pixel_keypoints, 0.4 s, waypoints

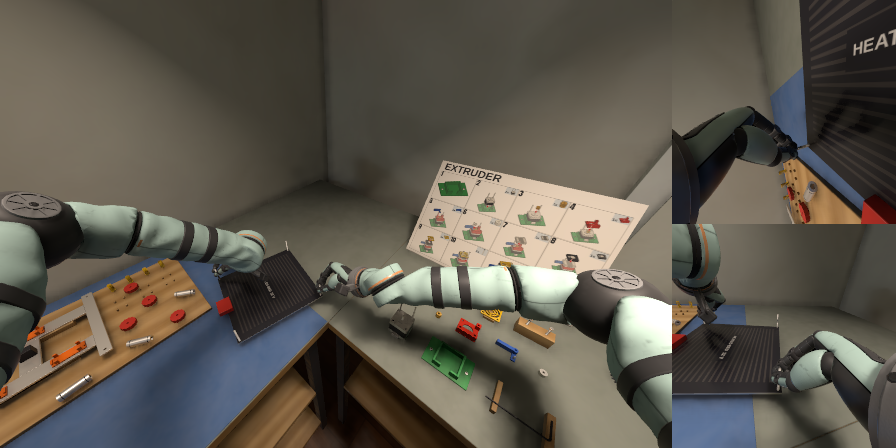R -41 161 570, -65 63 41, -18 -66 73, 0, tips 12 34 104, 17 42 105, 3 43 104. L -327 131 620, -67 69 28, 25 56 -79, 0, tips 13 -34 105, 18 -43 106, 4 -42 104. Base. Head 5 25. Camera 511, -1 -81 -58

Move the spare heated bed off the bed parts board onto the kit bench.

R515558512485602511484592511t501511496i500493497m501497498 L406531510382577509383569509t499489496i499506498m500505497 B501500500 E501498
